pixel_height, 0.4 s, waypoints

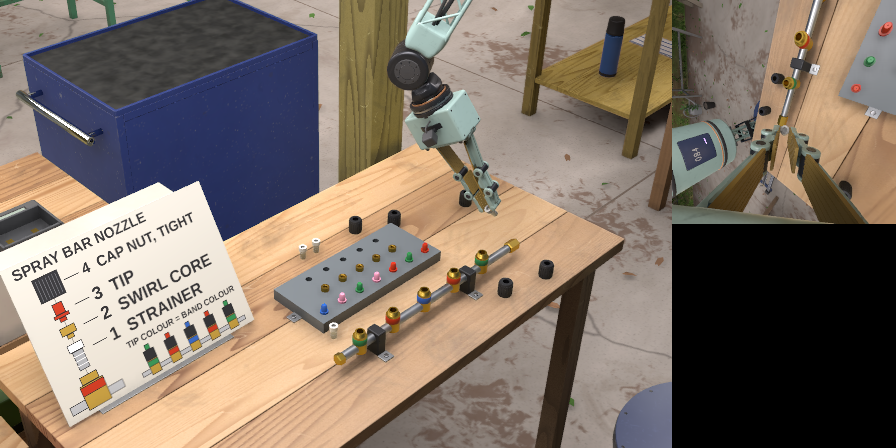R 322 1105 1696, 50 85 -16, -68 50 53, 16. Base. Camera 1248, 0 57 82, 100 0 0

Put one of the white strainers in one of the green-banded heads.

R484206148464468533494 B500500501
